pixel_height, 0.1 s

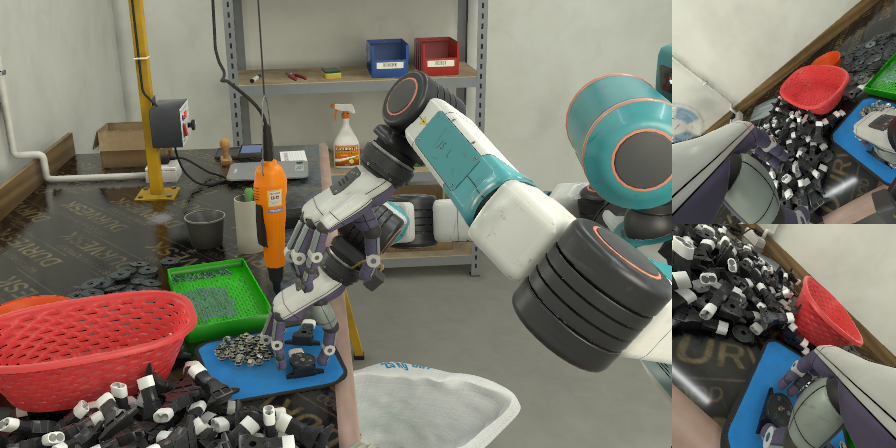R -69 560 1011, -2 100 0, -99 -2 -12, 44, tips 15 17 122, 21 76 123, 4 77 123, -12 77 120, -28 78 107. L -13 369 874, 0 100 0, 99 0 14, 58, tips 15 -11 122, 21 -84 123, 4 -84 123, -12 -84 120, -28 -86 105. Camera 587, -1 33 94, 100 3 0

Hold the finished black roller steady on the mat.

R301351038500500500505t500496500i500505500m500505500r500505500l500505499 L334272218500500500501t500500500i500499500m500500500r500500500l500500500
